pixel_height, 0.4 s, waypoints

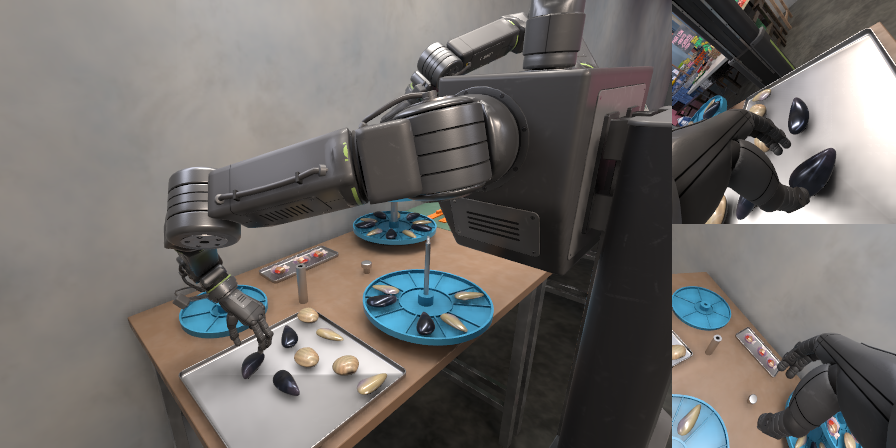R 129 153 876, 0 100 0, -78 0 62, 49, tips 13 9 104, 20 70 105, 5 70 105, -8 34 55, -18 33 50. L -204 501 638, 1 100 1, -94 0 33, 46, tips 12 -10 105, 20 -68 105, 6 -69 105, -8 -34 55, -17 -32 50. Base. Camera 566, -2 35 94, 100 5 0

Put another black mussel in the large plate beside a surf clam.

R393149412500500500499t500500500i500500500m500500500r500500500l500500500 L251357029499500501501t500500500i500500500m500500500r500500500l500500500 B500500500
